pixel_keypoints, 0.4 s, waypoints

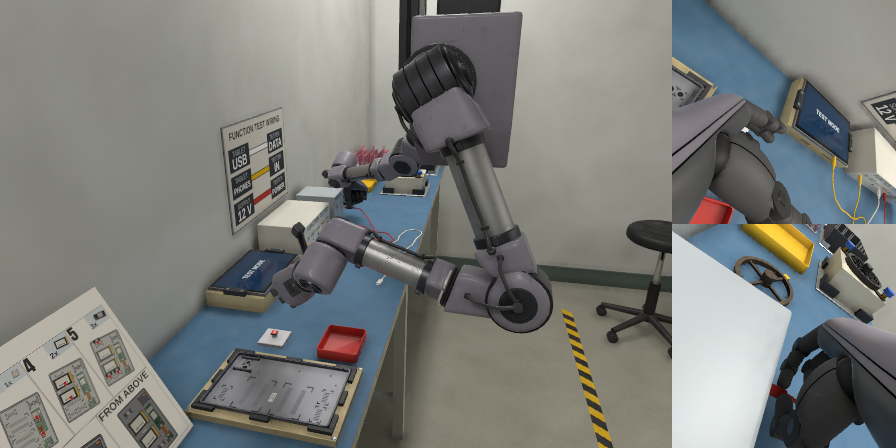R 61 -58 1857, 1 95 31, 41 -29 87, 0, tips 15 36 108, 22 56 110, 5 45 65, -12 42 58, -28 39 52. L -74 96 1041, 24 -12 96, 80 -53 -27, 96, tips 15 12 123, 26 -105 124, 5 -106 125, -16 -106 122, -40 -102 103. Base. Camera 1440, -3 -94 -35

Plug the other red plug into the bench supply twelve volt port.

R513430501512477499515474504t501503499i500496498m500500500r500500500l500500500 L446585500t500500500 B500500500
